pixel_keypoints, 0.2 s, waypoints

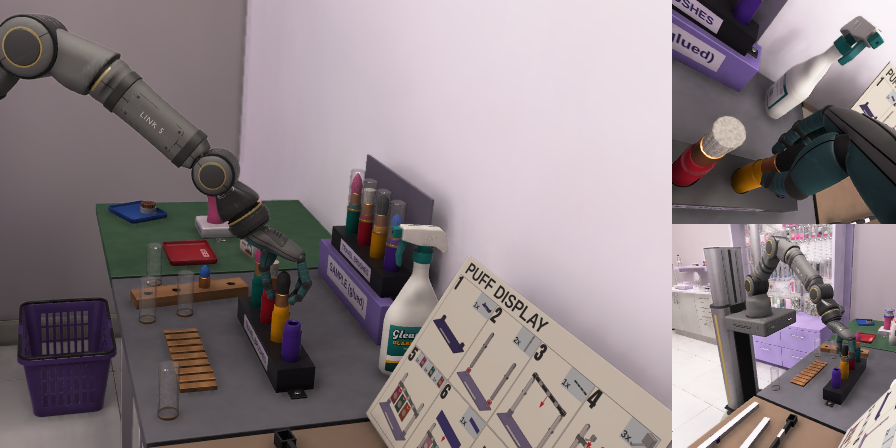R -83 108 1253, -6 94 32, 99 11 -12, 20, tips 12 23 104, 18 55 105, 3 56 105. Base. Camera 623, 9 -94 -32

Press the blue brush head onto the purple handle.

R451471493432578494462584493t500496500i500505500m500503500 B500500500
